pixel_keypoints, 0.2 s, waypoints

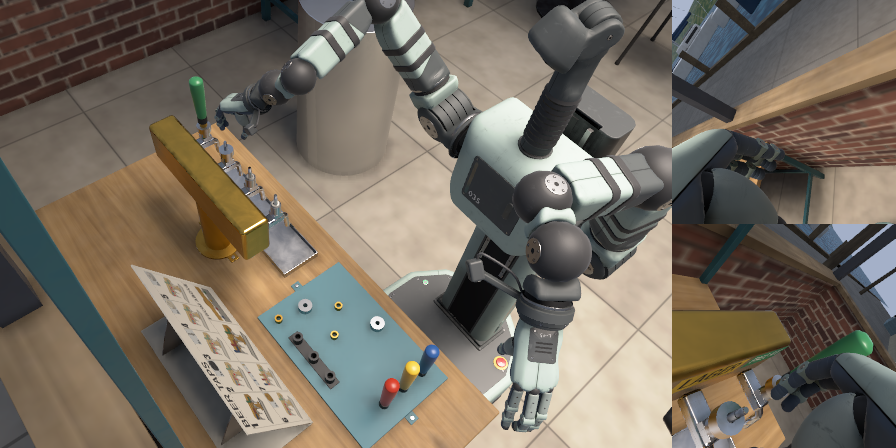R -233 -215 1257, -14 55 82, -85 -49 18, 41, tips 12 13 104, 20 66 105, 5 67 106, -9 34 55. L 224 211 722, -7 58 81, 8 -81 59, 81, tips 13 10 103, 18 -89 104, 3 -89 105, -11 -90 102. Base. Camera 1237, 7 -58 -81

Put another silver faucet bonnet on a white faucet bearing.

R430313473442380477413365470t500497500i500504500m500502500r500500500 L703684500666684500673796500 B500500500
